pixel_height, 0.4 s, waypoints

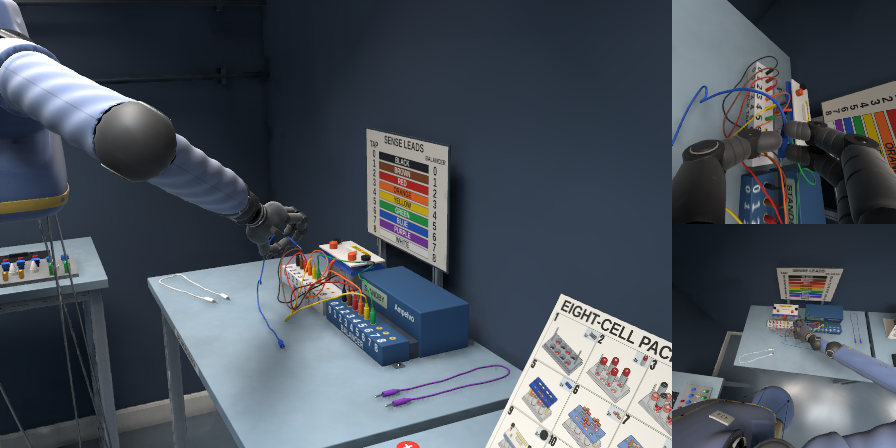R -127 485 1724, 38 53 76, 66 -73 19, 2, tips 0 -14 160, 15 9 161, -15 12 161. Base. Camera 690, -1 25 97, 100 2 0

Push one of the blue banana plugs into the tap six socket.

R295240192559533546498t500515490i500488493m500487493 B500500500
